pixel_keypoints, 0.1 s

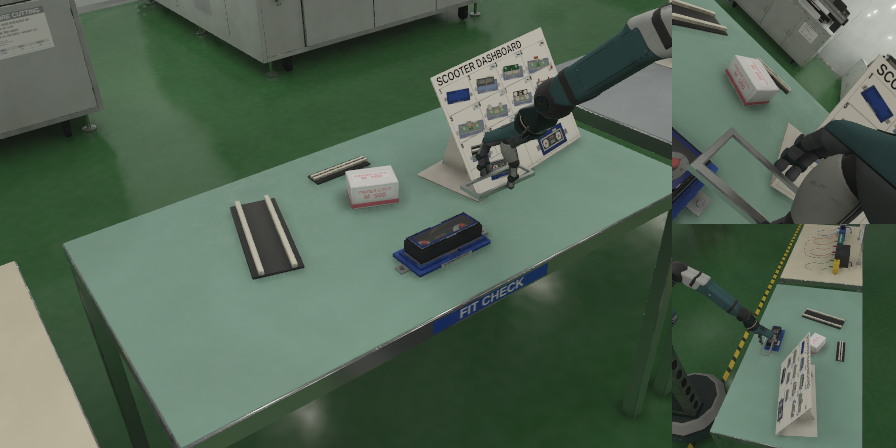R 338 -100 1459, 7 83 55, -54 -43 72, 54, tips 15 12 125, 24 81 126, 6 81 125. Base. Camera 871, -7 -83 -56

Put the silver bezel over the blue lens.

R663349500671435504650419496t500503500i500498500m500499500 B557500499
